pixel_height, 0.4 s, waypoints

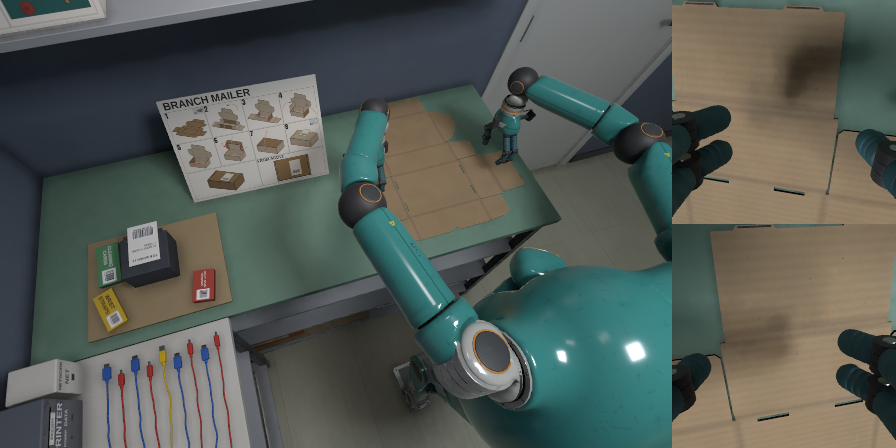R 506 894 718, 5 98 -18, 28 -19 -94, 76, tips 0 -53 146, 12 40 147, -12 40 147. L 115 889 604, 5 99 -16, -29 17 94, 74, tips 0 52 146, 12 -39 147, -12 -39 147. Base. Camera 959, 1 89 46, 100 -1 0

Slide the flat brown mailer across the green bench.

R491148063500500500476t500516500i500491500m500491500 L368176068500500500476t500484500i500509500m500509500 B500500500
